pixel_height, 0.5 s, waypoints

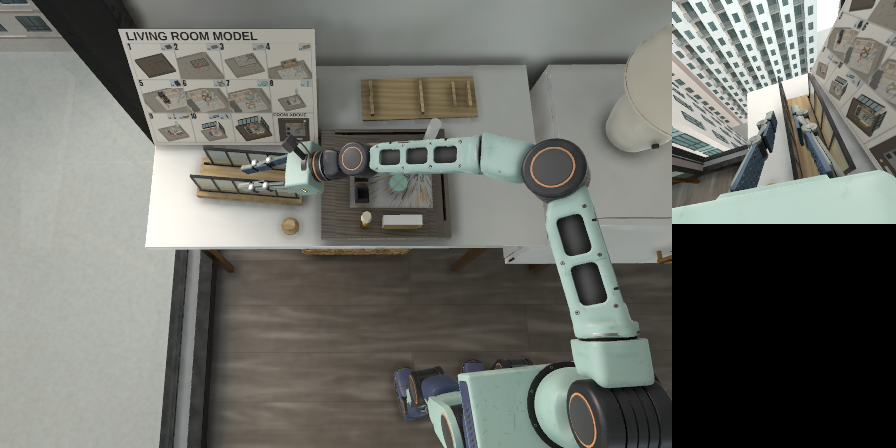R -193 1034 393, -85 52 7, 8 -1 100, 28. Base. Camera 1172, 0 96 27, 100 0 0

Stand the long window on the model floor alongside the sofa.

R245179114500500500500 B500500500
